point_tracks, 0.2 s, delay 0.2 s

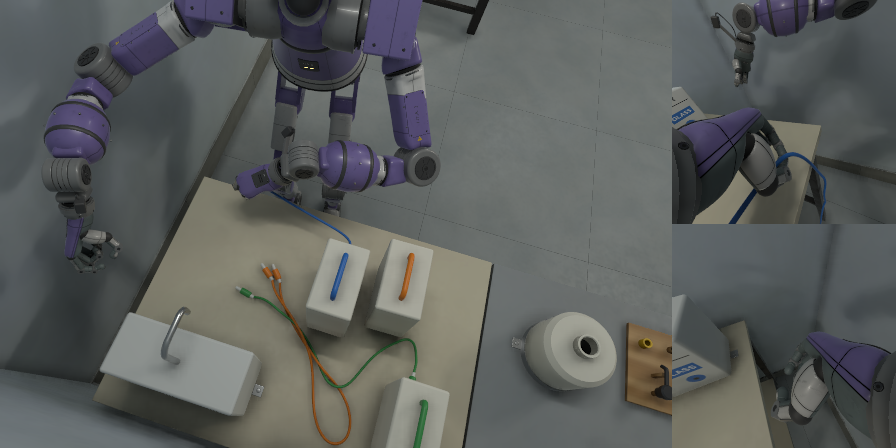R -506 88 982, 52 57 64, -76 65 4, 12, tips 17 28 106, 17 66 108, 6 44 74, -10 40 66. L -222 -96 1123, -26 15 95, 91 -30 29, 0, tips 17 -41 107, 19 -51 108, 7 -45 63, -10 -43 55. Base. Camera 1840, 5 -41 -91
0: (61.7, 232.7, 0.905)
1: (115.9, 257.5, 0.981)
2: (105.4, 266.6, 0.983)
3: (0.017, 0.028, 0.106)
4: (0.017, 0.066, 0.108)
5: (0.006, 0.044, 0.074)
6: (-0.010, 0.040, 0.066)
10: (252.4, 173.8, 1.008)
11: (252.5, 184.5, 1.125)
12: (245.0, 186.7, 1.120)
13: (0.017, -0.041, 0.107)
14: (0.019, -0.051, 0.108)
15: (0.007, -0.045, 0.063)
16: (-0.010, -0.043, 0.055)
base: (0.000, 0.000, 0.000)

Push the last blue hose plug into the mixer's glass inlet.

0: (61.7, 232.7, 0.905)
1: (115.9, 257.4, 0.981)
2: (105.3, 266.6, 0.983)
10: (250.9, 164.9, 0.941)
11: (247.1, 174.6, 1.057)
12: (239.1, 176.9, 1.050)
13: (0.019, -0.049, 0.102)
14: (0.021, -0.043, 0.103)
15: (0.007, -0.044, 0.063)
16: (-0.010, -0.042, 0.056)
